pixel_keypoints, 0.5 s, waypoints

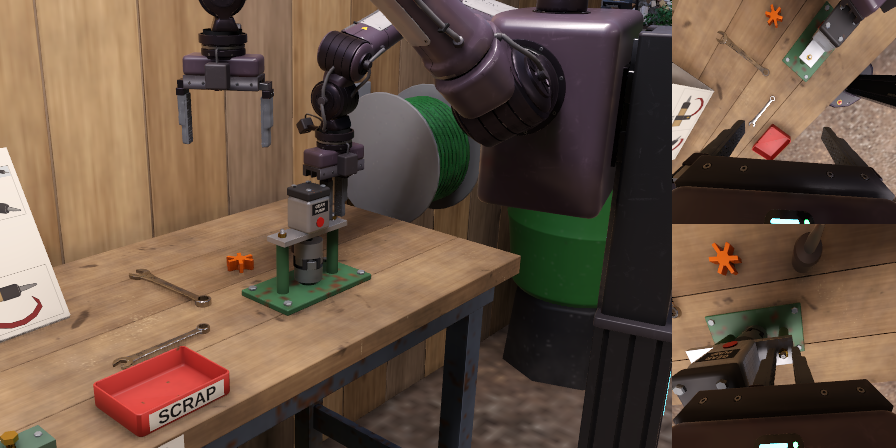R -5 -24 1406, -1 94 33, 72 -22 66, 22. L -164 -131 1148, -1 94 33, 99 6 -13, 110. Base. Camera 578, 1 -94 -33

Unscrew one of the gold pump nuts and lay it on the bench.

R496384499485477514506482485 L387248500 B500500500
